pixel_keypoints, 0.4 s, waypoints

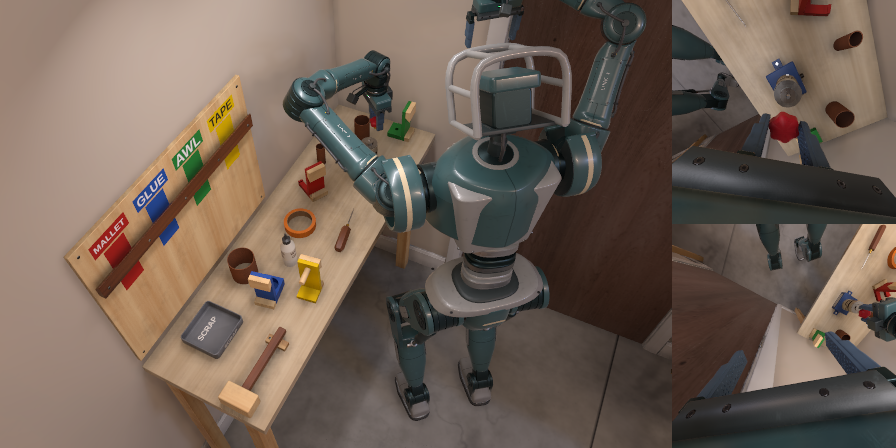R 400 -481 1511, 5 61 79, -97 21 -10, 110. L 121 -307 1750, 6 61 79, -37 -72 58, 39. Base. Camera 1421, -4 -61 -79

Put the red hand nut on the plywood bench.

R660159500 L559291505559330504557346507 B500500500
